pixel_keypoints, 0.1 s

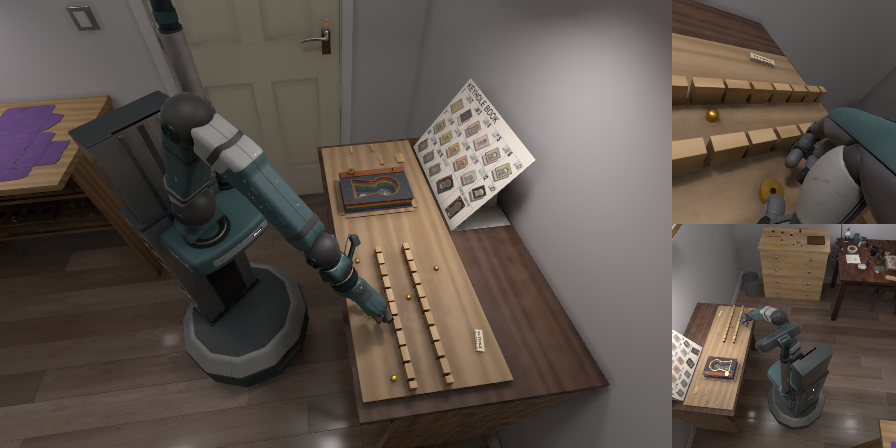R 91 214 819, 15 52 84, 71 54 -46, 20, tips 17 23 106, 17 71 108, 6 44 74. Base. Camera 811, -2 -63 -77

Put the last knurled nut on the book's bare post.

R532608516530623513541639514i500500500m500500500 B500500500
